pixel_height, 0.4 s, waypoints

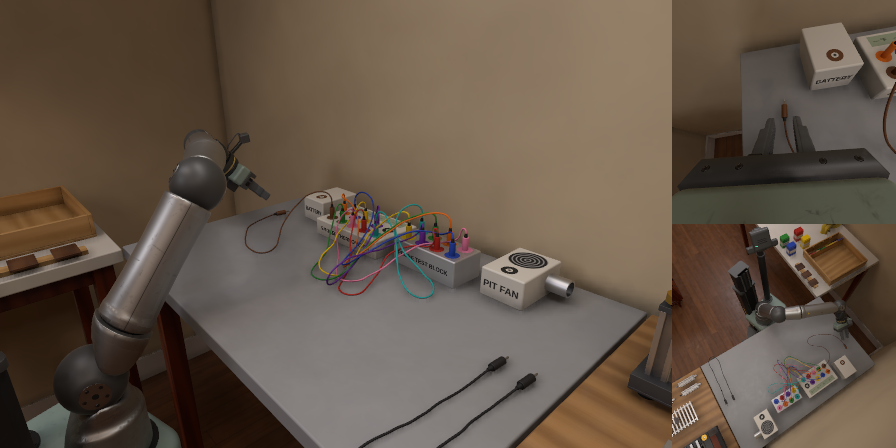R -219 393 1238, 58 72 38, 55 0 -83, 25. Base. Camera 469, -1 37 93, 100 3 0

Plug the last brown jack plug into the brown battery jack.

R262197064500499500500 B500500500
